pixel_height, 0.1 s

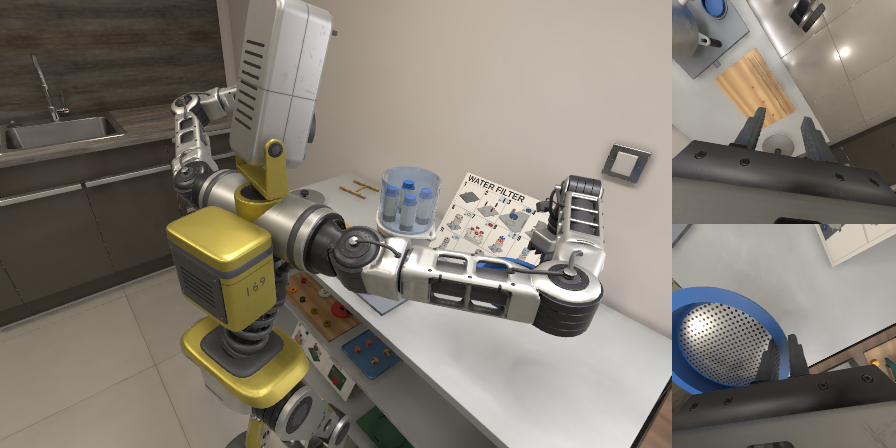R 475 515 629, 1 100 0, 96 -1 29, 13. L -120 415 1072, 1 100 -1, -99 1 14, 50. Base. Camera 767, 1 53 85, 100 -3 0

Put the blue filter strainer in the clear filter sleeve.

R536249305500519501487 L292153353 B500500500
